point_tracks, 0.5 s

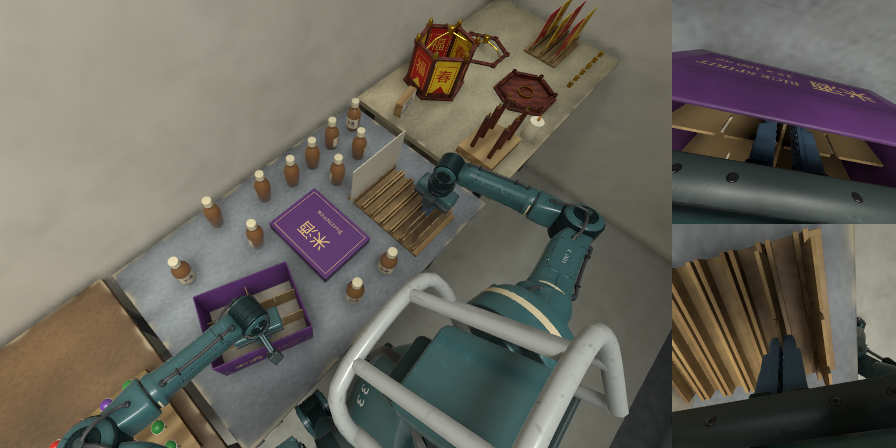R 272 -41 1080, -4 46 88, 70 64 -30, 2. L -181 277 893, -4 47 88, -91 35 -23, 16. Base. Camera 1008, 4 -47 -88
0: (437.9, 187.0, 0.974)
1: (423.3, 207.0, 1.084)
2: (429.0, 211.5, 1.077)
10: (254.0, 324.1, 0.787)
11: (254.6, 338.1, 0.889)
12: (268.5, 332.1, 0.897)
base: (0.000, 0.000, 0.000)

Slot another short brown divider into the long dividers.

0: (440.0, 178.0, 0.939)
1: (424.2, 201.5, 1.045)
2: (429.5, 205.8, 1.039)
10: (250.3, 318.7, 0.744)
11: (251.4, 334.1, 0.845)
12: (266.0, 327.8, 0.854)
